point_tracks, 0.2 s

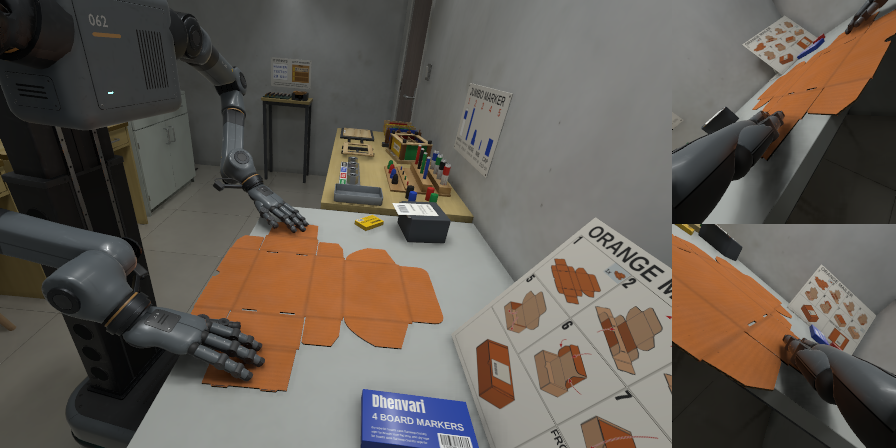R -224 239 543, 15 88 44, 99 -10 -14, 29, tips 58 103 74, 33 142 97, 6 154 100, -22 144 97. L -187 22 949, 8 92 38, -86 -12 50, 29, tips 58 -103 74, 34 -144 93, 6 -153 101, -22 -143 97. Base. Camera 1249, 8 -88 -47
0: (176.0, 310.4, 0.490)
1: (188.8, 365.5, 0.547)
2: (215.7, 364.4, 0.540)
3: (0.058, 0.103, 0.074)
4: (0.033, 0.142, 0.097)
5: (0.006, 0.154, 0.100)
6: (-0.022, 0.144, 0.097)
10: (264.4, 191.3, 0.903)
11: (265.0, 229.3, 0.961)
12: (277.7, 231.6, 0.937)
13: (0.058, -0.103, 0.074)
14: (0.034, -0.144, 0.093)
15: (0.006, -0.153, 0.101)
16: (-0.022, -0.143, 0.097)
base: (0.000, 0.000, 0.000)

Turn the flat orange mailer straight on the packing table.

0: (178.9, 311.7, 0.490)
1: (190.3, 366.0, 0.546)
2: (212.3, 366.0, 0.542)
4: (0.032, 0.137, 0.102)
5: (0.006, 0.140, 0.113)
6: (-0.022, 0.142, 0.100)
10: (267.9, 191.0, 0.902)
11: (268.4, 228.9, 0.958)
12: (277.1, 230.9, 0.943)
14: (0.033, -0.142, 0.096)
15: (0.006, -0.144, 0.111)
16: (-0.022, -0.142, 0.099)
